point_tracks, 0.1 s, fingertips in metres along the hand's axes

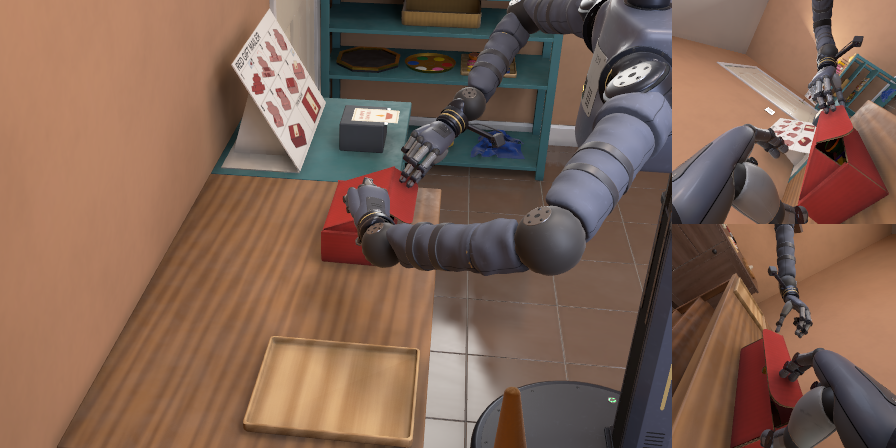R 161 -94 1851, -57 79 20, -28 4 -96, 70, tips 15 5 124, 24 88 125, 6 91 125, -10 40 66, -21 39 59. L 51 -10 1637, -28 26 92, -12 95 -30, 71, tips 15 -4 125, 24 -90 125, 6 -90 125, -10 -40 66, -21 -39 59. Base. Camera 1763, 0 -86 -51
0: (445.3, 132.2, 1.827)
1: (415.4, 178.7, 1.894)
2: (406.9, 178.3, 1.808)
3 thumb: (0.015, 0.005, 0.124)
4 index: (0.024, 0.088, 0.125)
5 middle: (0.006, 0.091, 0.125)
6 ring: (-0.010, 0.040, 0.066)
7 little: (-0.021, 0.039, 0.059)
10: (383.1, 198.9, 1.526)
11: (359.5, 240.5, 1.623)
12: (364.7, 194.7, 1.651)
13 thumb: (0.015, -0.004, 0.125)
14 index: (0.024, -0.090, 0.125)
15 middle: (0.006, -0.090, 0.125)
16 ring: (-0.010, -0.040, 0.066)
17 little: (-0.021, -0.039, 0.059)
base: (0.000, 0.000, 0.000)

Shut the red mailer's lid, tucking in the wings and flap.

0: (444.9, 135.2, 1.820)
1: (417.9, 180.4, 1.897)
2: (407.0, 183.4, 1.814)
4 index: (0.024, 0.089, 0.125)
5 middle: (0.006, 0.088, 0.126)
7 little: (-0.021, 0.039, 0.058)
10: (367.3, 194.7, 1.523)
11: (351.8, 243.5, 1.614)
12: (354.1, 198.9, 1.649)
16 ring: (-0.010, -0.041, 0.065)
